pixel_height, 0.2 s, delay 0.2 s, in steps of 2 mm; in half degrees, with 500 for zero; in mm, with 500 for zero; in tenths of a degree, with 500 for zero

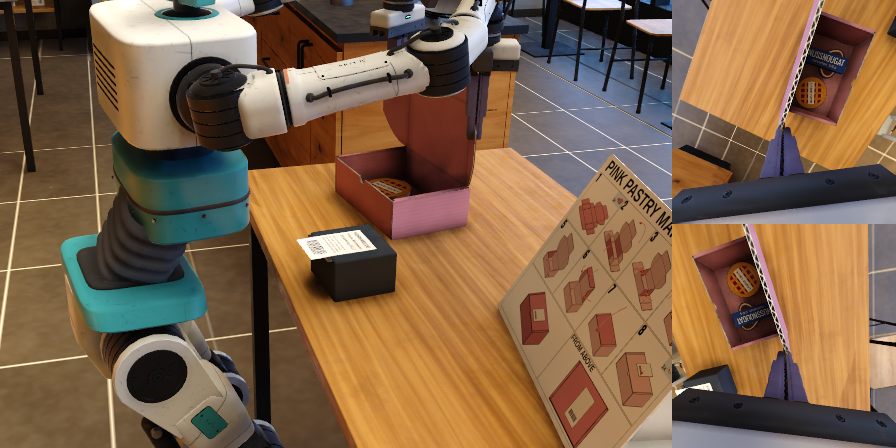R 258 508 1479, 0 100 0, 100 0 -3, 2. L 132 508 1753, 1 100 0, -63 1 -77, 2. Base. Camera 1511, 1 43 90, 100 -1 0

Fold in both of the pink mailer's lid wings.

R460129502500566500499 L391090502500434500499 B500500500
